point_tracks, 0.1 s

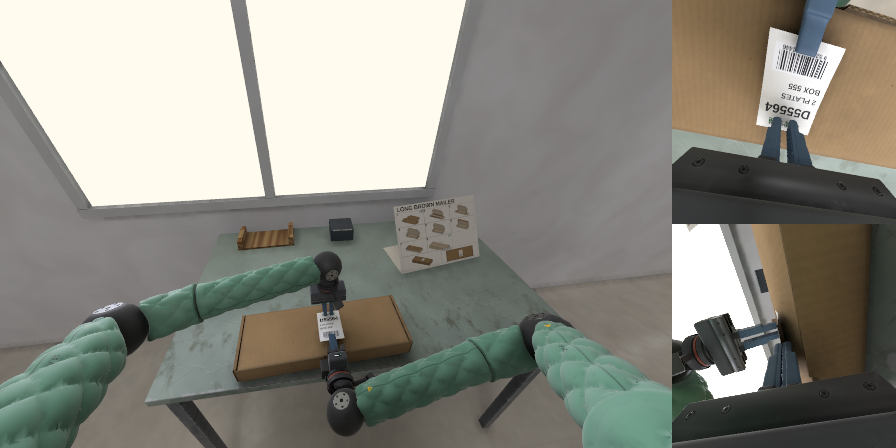R -11 355 750, -16 -36 92, 3 93 37, 0. L -26 297 830, 0 84 55, -99 9 -14, 10. Base. Camera 1649, 0 -83 -55
0: (338.1, 374.6, 0.640)
1: (331.3, 335.8, 0.747)
2: (331.6, 340.7, 0.754)
10: (326.6, 285.9, 0.764)
11: (322.9, 311.0, 0.828)
12: (331.5, 309.8, 0.832)
base: (0.000, 0.000, 0.000)

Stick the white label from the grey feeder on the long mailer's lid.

0: (337.9, 374.4, 0.640)
1: (331.2, 335.6, 0.746)
2: (331.5, 340.6, 0.754)
10: (326.1, 288.3, 0.768)
11: (322.5, 313.0, 0.832)
12: (331.1, 311.8, 0.836)
